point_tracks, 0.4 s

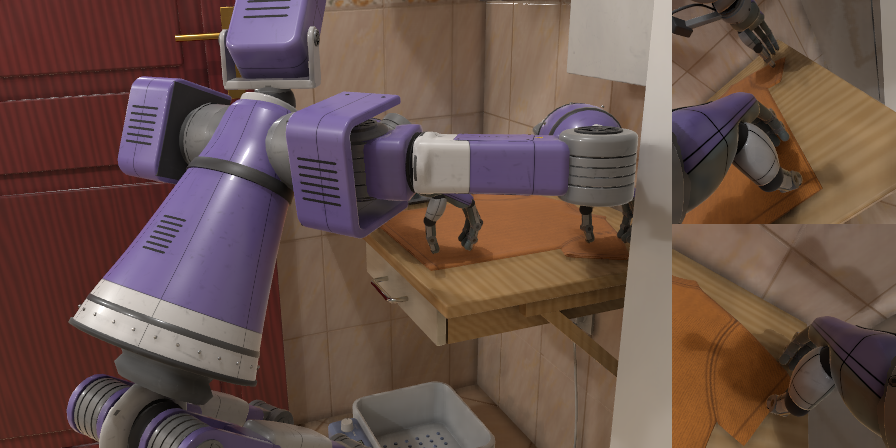R 485 18 1240, 4 94 33, 99 -7 8, 45, tips 15 17 124, 21 77 125, 4 77 125, -12 77 122. L 206 35 1229, 5 94 33, -98 11 -19, 45, tips 15 -17 124, 21 -76 125, 4 -77 125, -12 -77 122. Base. Camera 1268, -5 -94 -33
0: (611.6, 168.2, 1.201)
1: (588.3, 234.5, 1.237)
2: (623.2, 231.9, 1.242)
3: (0.015, 0.017, 0.124)
4: (0.021, 0.077, 0.125)
5: (0.004, 0.077, 0.125)
6: (-0.012, 0.077, 0.122)
10: (451.4, 177.8, 1.189)
11: (433.4, 245.2, 1.223)
12: (467.9, 240.8, 1.235)
13: (0.015, -0.017, 0.124)
14: (0.021, -0.076, 0.125)
15: (0.004, -0.077, 0.125)
16: (-0.012, -0.077, 0.122)
base: (0.000, 0.000, 0.000)

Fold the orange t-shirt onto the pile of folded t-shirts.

0: (610.9, 178.5, 1.207)
1: (587.8, 244.2, 1.244)
2: (622.5, 241.5, 1.248)
10: (451.1, 188.1, 1.197)
11: (433.4, 254.7, 1.231)
12: (467.5, 250.3, 1.243)
13: (0.015, -0.016, 0.124)
15: (0.004, -0.076, 0.125)
